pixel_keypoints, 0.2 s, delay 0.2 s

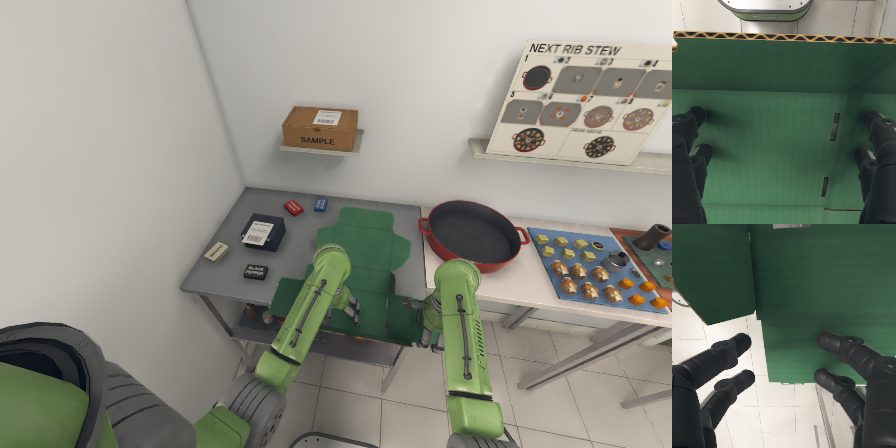R 248 297 721, -2 73 69, 19 -67 72, 54, tips 19 -35 146, 18 35 146, -18 35 147, -18 -35 147. L -9 262 776, 0 69 73, -98 -13 13, 126, tips 18 74 147, 18 -74 146, -18 -74 147, -18 74 147. Base. Camera 755, 0 -69 -72

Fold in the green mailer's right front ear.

R582643480581704461580659476t500500500i500500500m500500500r500500499 L494604512473628509518640510t499496501i500504502m500509503r500491503 B500500500
